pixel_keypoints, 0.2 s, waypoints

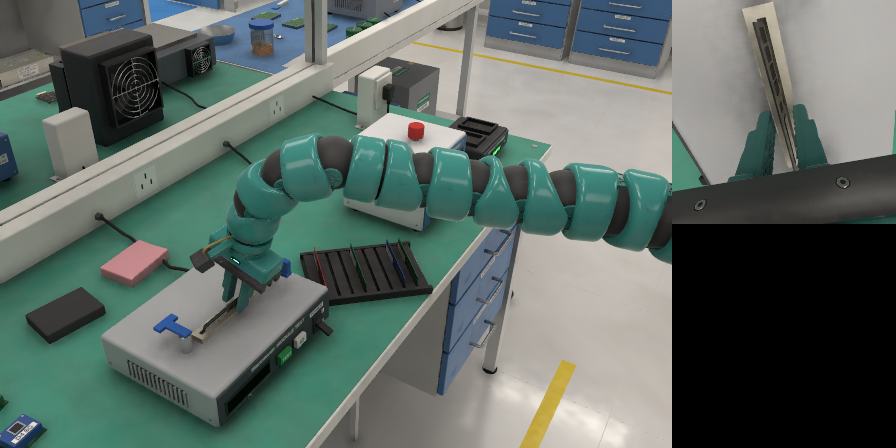R -162 120 1072, -24 72 65, -81 -52 28, 18. Camera 797, 1 -84 -55

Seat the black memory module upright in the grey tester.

R409527495407615496389595496
